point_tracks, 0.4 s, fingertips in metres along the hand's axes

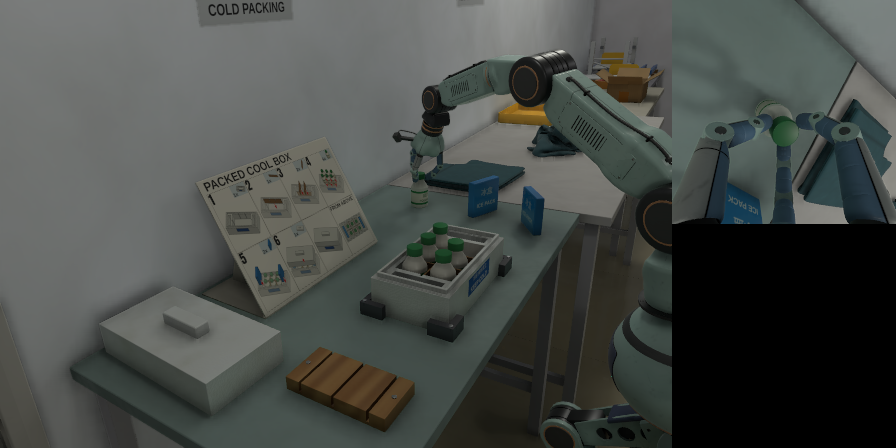R 249 -148 1552, -11 73 67, 58 -50 64, 32, tips 0 -24 147, 21 12 147, -20 11 147. Base. Camera 566, -6 -92 -38
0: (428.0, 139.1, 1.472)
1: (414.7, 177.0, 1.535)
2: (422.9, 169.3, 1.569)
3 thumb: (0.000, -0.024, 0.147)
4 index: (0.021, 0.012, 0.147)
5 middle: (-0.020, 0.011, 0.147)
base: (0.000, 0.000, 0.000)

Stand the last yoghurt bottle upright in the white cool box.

0: (428.0, 138.4, 1.471)
1: (416.2, 175.0, 1.540)
2: (421.6, 170.0, 1.562)
3 thumb: (0.000, -0.015, 0.144)
4 index: (0.008, 0.004, 0.141)
5 middle: (-0.008, 0.004, 0.141)
